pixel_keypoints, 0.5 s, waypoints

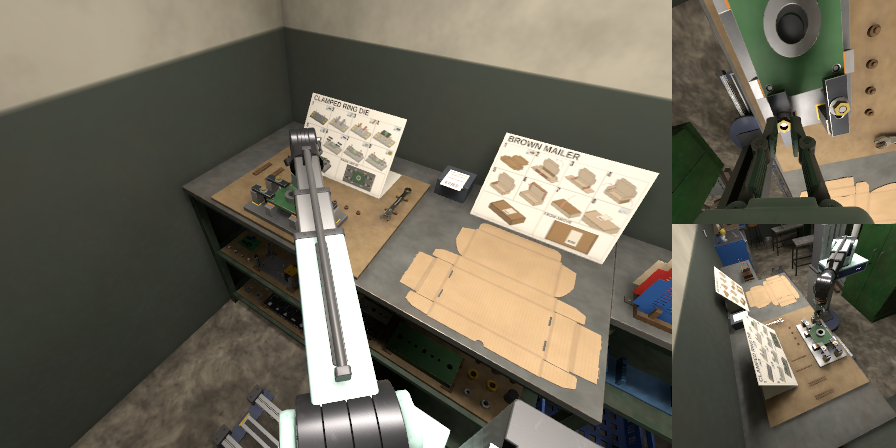R -88 -58 1008, 0 72 69, 76 -46 47, 16. Base. Camera 792, 0 -72 -70

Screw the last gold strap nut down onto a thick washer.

R469426498464475500479469498 B500500500
